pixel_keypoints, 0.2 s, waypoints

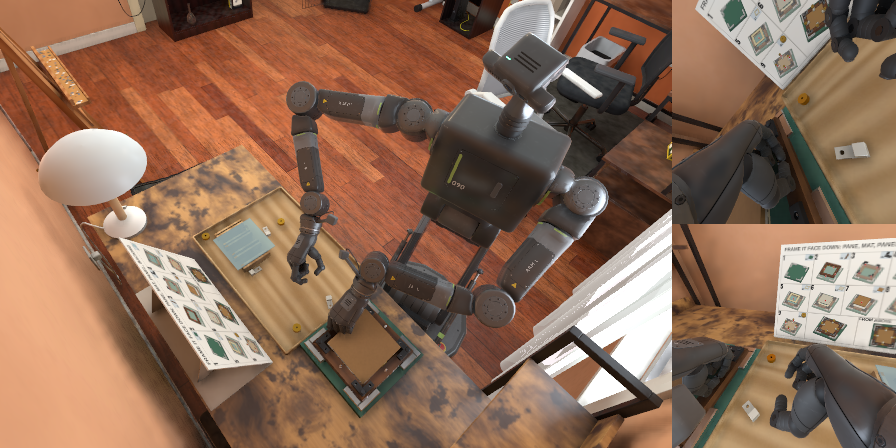R -70 163 1188, 32 87 37, -77 47 -44, 15, tips 17 26 106, 17 68 108, 6 44 74, -10 40 66, -21 39 60. L 19 289 1165, 3 69 72, 75 -49 44, 0, tips 18 -38 103, 19 -55 104, 6 -43 71, -10 -41 62, -21 -40 56. Base. Camera 1145, 8 -59 -81

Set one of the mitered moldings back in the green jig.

R461529500481576502469587498t500500500i500500500m500500500r500499499l500500500 L505615502509644504502654501t499506503i499493504m500500502r500500502l500500502 B500500500
